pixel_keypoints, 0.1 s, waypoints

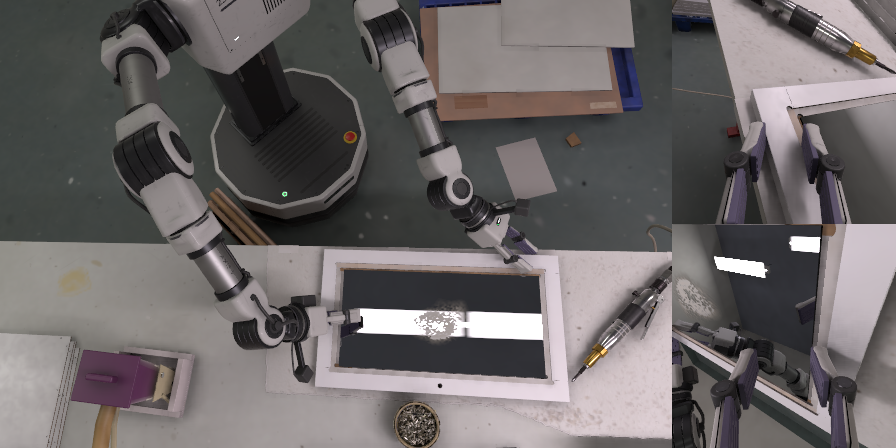R 14 183 1005, 64 5 76, -76 15 63, 47. L 383 67 1026, 76 60 26, -43 76 -49, 33. Camera 1055, -11 -32 -94

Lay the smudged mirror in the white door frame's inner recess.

R457643480515633479486635485 L647497505684563509689536506
